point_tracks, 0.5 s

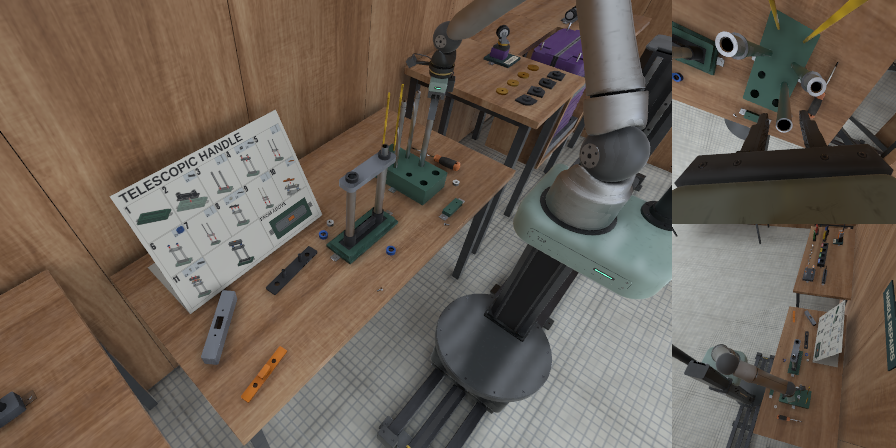R 296 -346 1228, 0 68 74, 24 -71 66, 41. Base. Camera 1633, 0 -67 -74
0: (439.1, 73.1, 1.140)
1: (430.5, 115.6, 1.208)
2: (432.3, 105.1, 1.248)
base: (0.000, 0.000, 0.000)

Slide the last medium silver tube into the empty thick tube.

0: (439.0, 73.3, 1.140)
1: (431.0, 112.3, 1.222)
2: (431.6, 108.7, 1.236)
